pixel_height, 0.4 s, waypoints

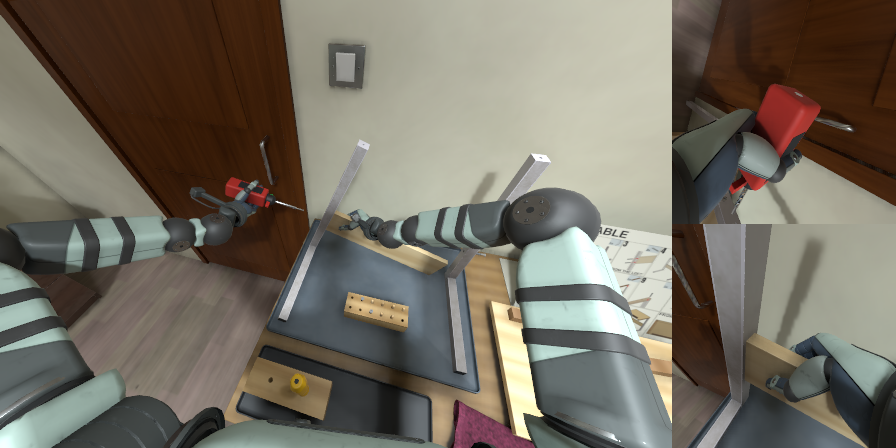R 23 534 476, -75 63 17, 26 4 97, 9, tips 12 25 104, 18 47 105, 4 48 104, -10 49 101. L -227 409 519, 44 -28 85, 27 -86 -42, 8, tips 16 -28 100, 19 -51 104, 3 -45 101, -10 -54 101. Base. Head 6 48. Camera 699, 0 74 67, 100 0 0

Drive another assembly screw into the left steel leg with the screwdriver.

R343225161500501500491t508546469i499475485m501484490r500496499 L256184291500500500492t505466482i496532484m500503499r501506498 B500500500
